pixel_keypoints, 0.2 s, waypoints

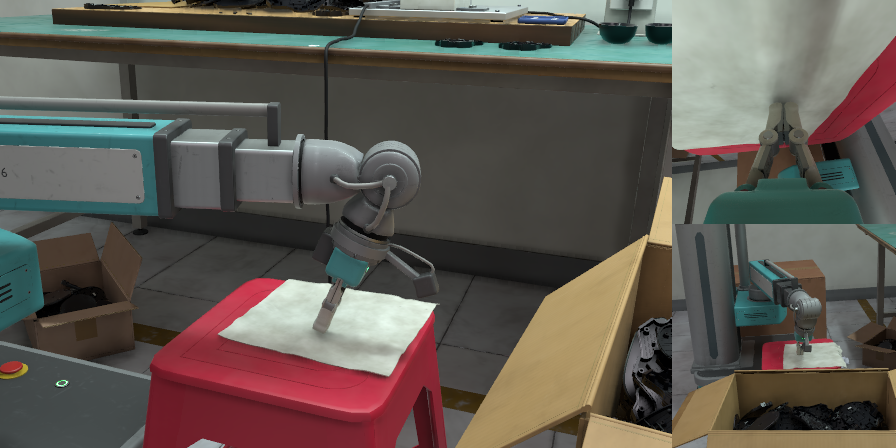R -15 116 854, -39 88 28, -21 21 -95, 0. Camera 863, 1 -95 -33

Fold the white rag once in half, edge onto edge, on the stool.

R529500530494633516488641498
